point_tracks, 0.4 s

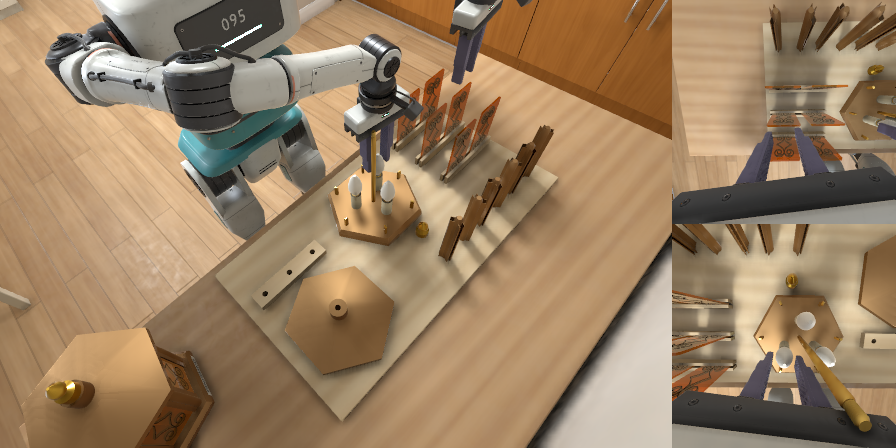R 91 -145 844, 8 51 85, -80 54 -25, 40. L 290 -349 848, 8 51 86, -62 70 -36, 40. Base. Camera 781, -8 -51 -85
0: (375.9, 119.5, 0.741)
1: (385.3, 152.7, 0.851)
2: (364.9, 165.9, 0.836)
10: (474.8, 18.8, 0.746)
11: (455.6, 77.8, 0.837)
12: (468.6, 63.2, 0.859)
base: (0.000, 0.000, 0.000)

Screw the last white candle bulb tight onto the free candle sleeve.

0: (376.1, 119.4, 0.741)
1: (383.3, 154.2, 0.849)
2: (367.3, 164.2, 0.838)
10: (474.8, 18.9, 0.746)
11: (455.6, 77.8, 0.838)
12: (468.6, 63.3, 0.859)
